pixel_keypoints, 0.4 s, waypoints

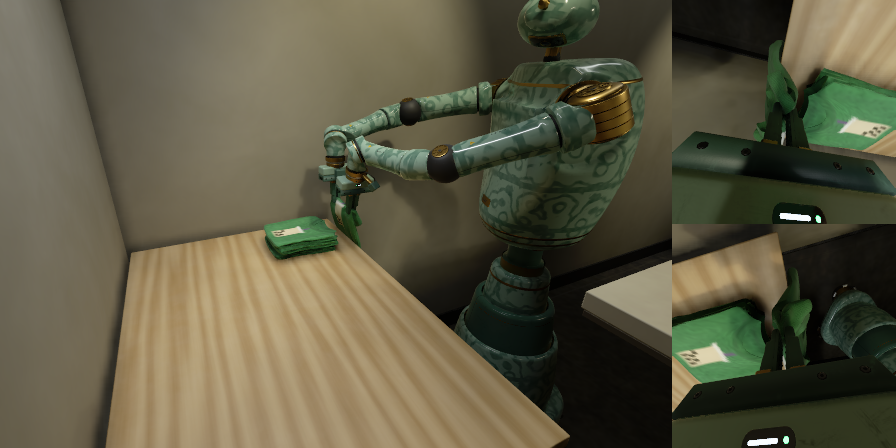R 0 -90 1284, 1 93 36, 91 -16 38, 6. L 49 -47 1190, -10 81 58, -91 16 -38, 7. Base. Camera 560, 0 -92 -40

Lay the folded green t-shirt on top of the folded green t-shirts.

R499411500497462502501460499 L518430500511478502516476498 B540522500
